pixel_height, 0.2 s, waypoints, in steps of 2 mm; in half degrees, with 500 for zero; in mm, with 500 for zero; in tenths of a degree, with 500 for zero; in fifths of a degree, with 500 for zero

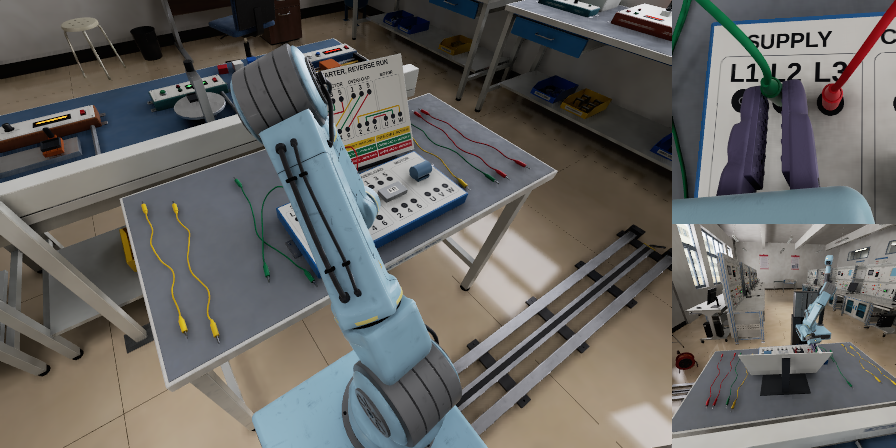R -60 601 585, -55 56 61, 75 1 67, 11. Base. Head -32 49. Camera 1481, 0 76 65, 100 0 0

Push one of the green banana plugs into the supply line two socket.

R312207434500500500489 B500500500
